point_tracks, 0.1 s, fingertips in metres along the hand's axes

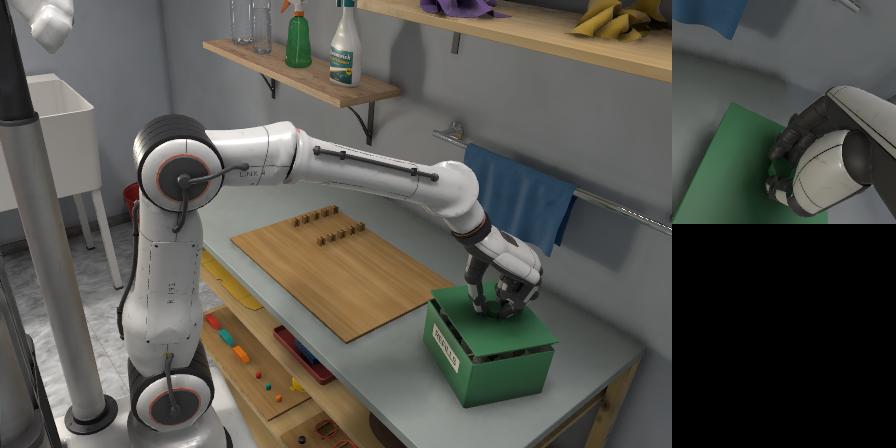R 293 152 1041, -5 85 53, 99 -1 11, 17, tips 21 46 176, 34 84 178, 9 85 177, -14 61 79, -31 59 72. Base. Camera 787, 4 -87 -50
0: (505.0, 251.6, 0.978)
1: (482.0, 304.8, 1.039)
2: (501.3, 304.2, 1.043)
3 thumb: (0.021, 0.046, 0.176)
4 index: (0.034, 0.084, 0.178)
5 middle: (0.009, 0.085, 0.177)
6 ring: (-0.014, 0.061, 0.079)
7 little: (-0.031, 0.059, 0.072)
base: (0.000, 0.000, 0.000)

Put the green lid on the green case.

0: (504.3, 253.5, 0.980)
1: (484.1, 305.6, 1.043)
2: (495.7, 305.4, 1.045)
3 thumb: (0.025, 0.075, 0.166)
4 index: (0.031, 0.068, 0.172)
5 middle: (0.008, 0.073, 0.172)
7 little: (-0.030, 0.059, 0.073)
